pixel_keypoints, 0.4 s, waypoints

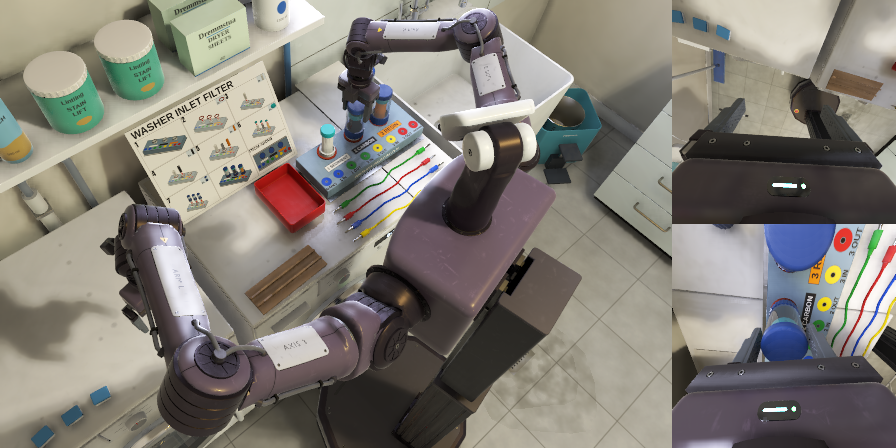R 58 -325 1563, -4 51 86, 78 55 -29, 63. L -329 154 1049, -4 51 86, 61 -66 43, 110. Base. Camera 1320, 5 -51 -86

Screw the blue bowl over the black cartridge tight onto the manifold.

R522286499510326496528337503 L315577500 B500500500
